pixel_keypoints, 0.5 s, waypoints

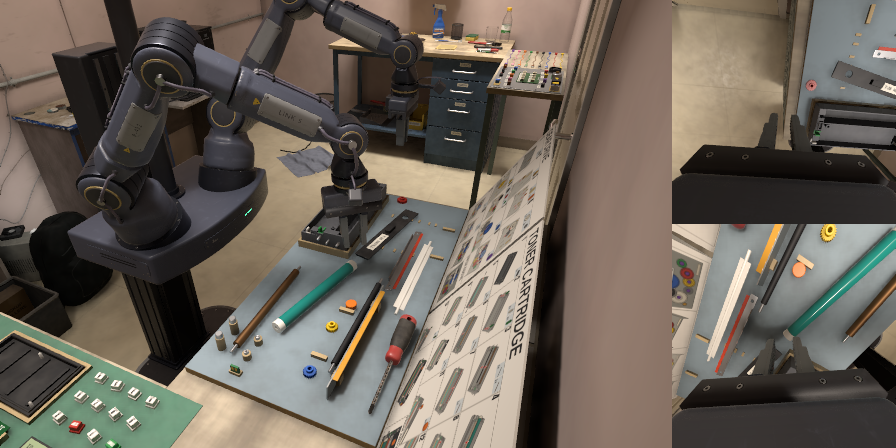R 38 31 913, 9 85 52, -98 17 -11, 25. L 176 -227 1187, 3 84 55, -41 51 -76, 18. Base. Camera 636, -2 -83 -55

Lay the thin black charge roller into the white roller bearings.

R541490464550569459529561482 L567306500 B500500500
